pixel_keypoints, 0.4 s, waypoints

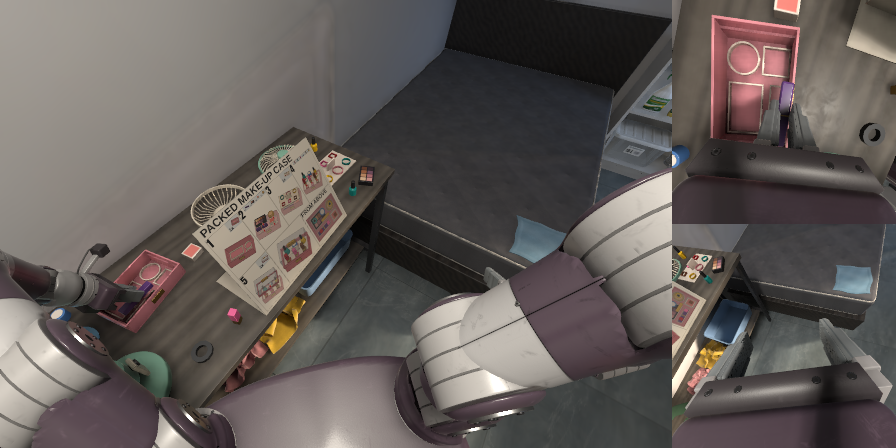R 357 109 587, 11 -19 98, 99 11 -9, 94. L -512 176 751, 18 28 94, 89 35 -28, 17. Base. Head -12 51. Camera 789, 0 -62 -78

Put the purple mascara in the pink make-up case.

L250600506298607510292603503 B500500500
